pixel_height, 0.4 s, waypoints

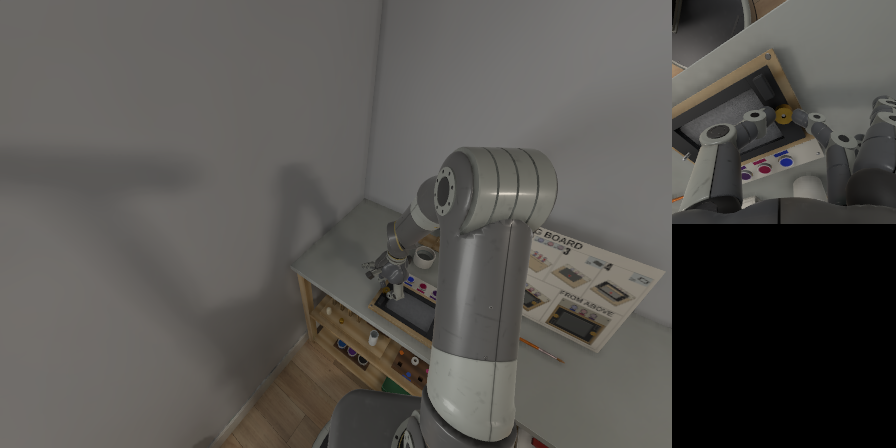R 184 759 477, -2 100 1, -39 -1 92, 20, tips 0 -23 176, 30 116 164, 0 20 178, -30 114 166. Base. Camera 808, 0 68 73, 100 0 0

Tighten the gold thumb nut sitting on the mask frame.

R386287050500534499485t500510497i500487508m500485495r500490507 B500500500
